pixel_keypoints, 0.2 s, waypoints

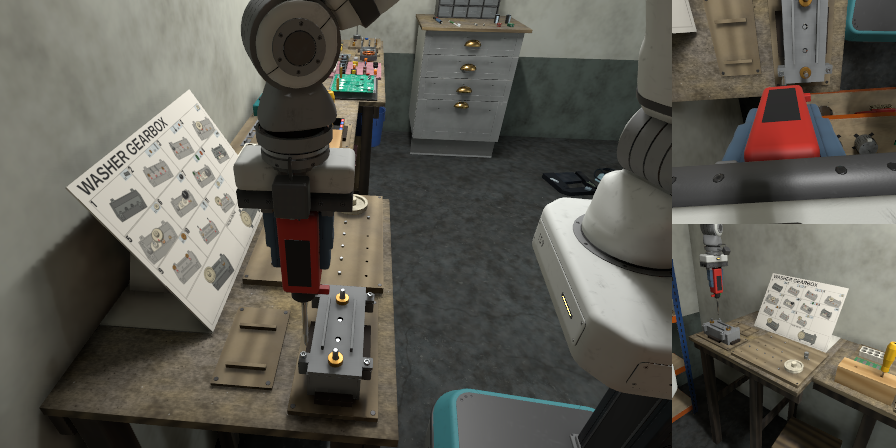R -38 34 459, 0 82 57, 100 4 -5, 42. Base. Camera 517, 1 -82 -57

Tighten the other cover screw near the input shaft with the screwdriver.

R459410514440552512486555513 B500500500
